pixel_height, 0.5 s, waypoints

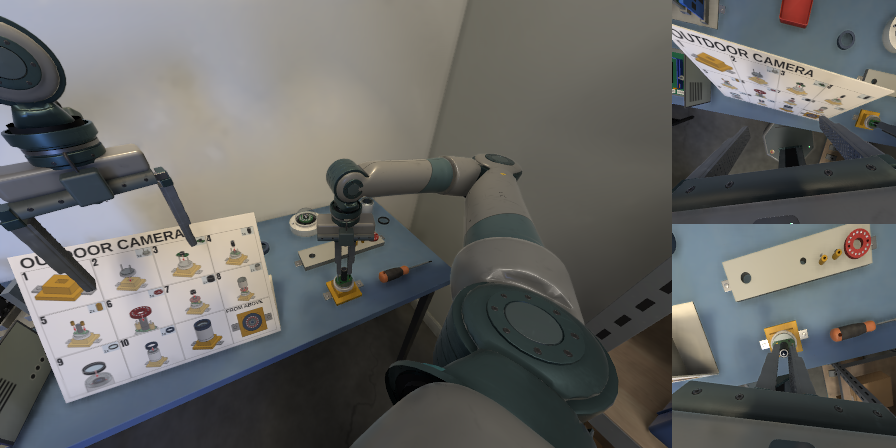R 23 457 410, 0 100 1, 100 0 2, 17. L -313 263 260, 0 100 0, 72 0 70, 128. Base. Camera 552, 0 60 80, 100 0 0

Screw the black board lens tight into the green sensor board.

R343267095500586500510 L143256289500500500500 B500500500
